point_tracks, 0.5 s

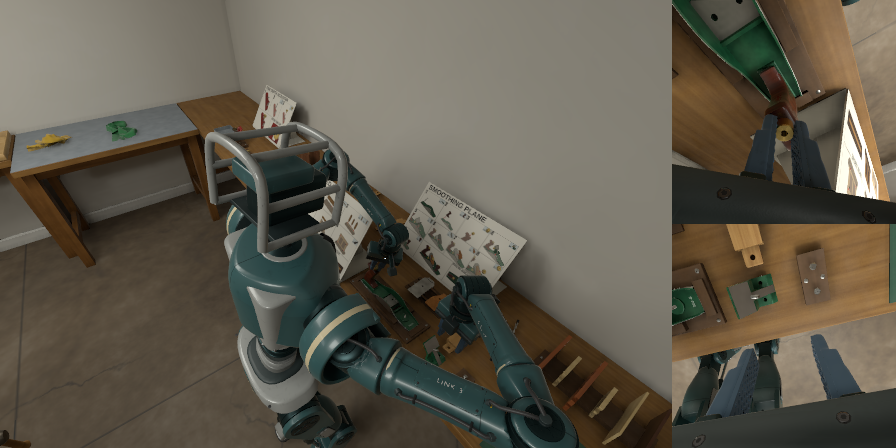R 302 304 854, -1 76 64, 55 54 -63, 50. L 141 150 1139, -18 56 81, -97 -24 -5, 15. Base. Camera 1826, 0 -76 -65
0: (461.6, 311.7, 0.777)
1: (439.5, 328.5, 0.876)
2: (460.1, 348.9, 0.832)
10: (385.7, 248.7, 1.042)
11: (370.4, 264.5, 1.138)
12: (380.0, 266.8, 1.140)
base: (0.000, 0.000, 0.000)

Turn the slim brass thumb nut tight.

0: (461.6, 311.6, 0.777)
1: (439.5, 328.5, 0.877)
2: (460.1, 348.9, 0.832)
10: (385.9, 248.8, 1.042)
11: (371.3, 264.2, 1.139)
12: (379.0, 267.2, 1.138)
